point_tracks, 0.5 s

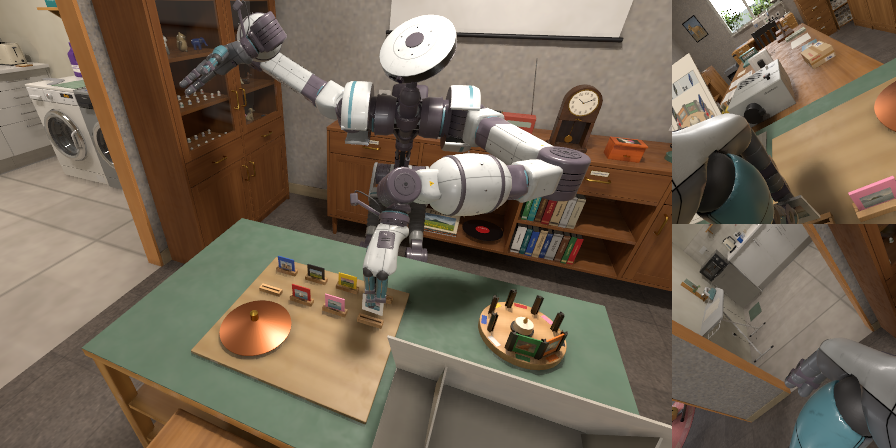R -400 -416 1002, -51 72 -46, -67 0 74, 119, tips 21 -14 152, 30 130 154, 6 130 155. L 85 166 785, -4 89 45, 22 -44 87, 0, tips 21 -47 153, 25 -65 155, 9 -54 87. Base. Camera 648, 0 -85 -53
0: (222.6, 56.1, 1.057)
1: (204.7, 69.4, 0.950)
2: (186.2, 84.5, 1.053)
3: (0.021, -0.014, 0.152)
4: (0.030, 0.130, 0.154)
5: (0.006, 0.130, 0.155)
10: (377.8, 251.5, 0.731)
11: (373.4, 294.5, 0.794)
12: (372.3, 300.1, 0.776)
13: (0.021, -0.047, 0.153)
14: (0.025, -0.065, 0.155)
15: (0.009, -0.054, 0.087)
base: (0.000, 0.000, 0.000)

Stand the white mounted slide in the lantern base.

0: (222.9, 56.0, 1.057)
1: (204.9, 69.2, 0.950)
2: (186.5, 84.3, 1.053)
10: (417.7, 230.0, 0.716)
11: (409.5, 282.3, 0.755)
12: (407.5, 285.6, 0.738)
13: (0.022, -0.055, 0.150)
14: (0.026, -0.057, 0.152)
15: (0.009, -0.054, 0.080)
